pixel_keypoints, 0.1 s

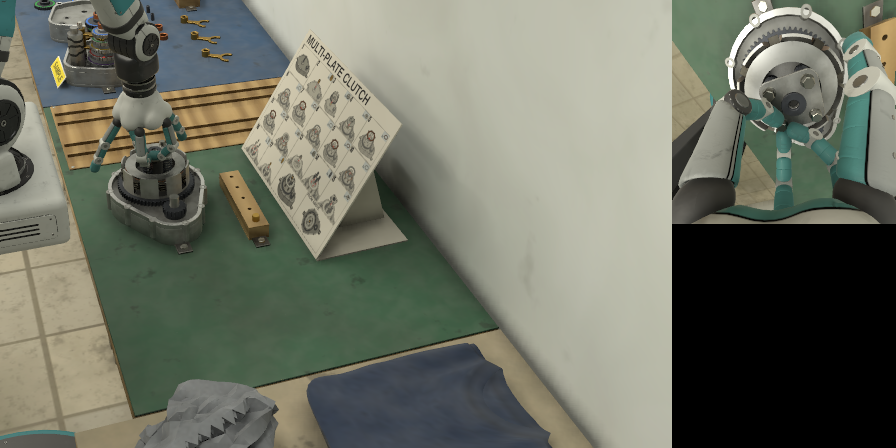R -356 -124 1754, -3 77 63, 61 52 -60, 8, tips 0 -14 133, 91 -30 144, 7 8 132, -7 9 133, -93 -30 144. Base. Camera 1859, 6 -81 -58

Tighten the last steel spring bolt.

R305320501308394502316407500t500499500i501500500m501500500r499500500l500500500
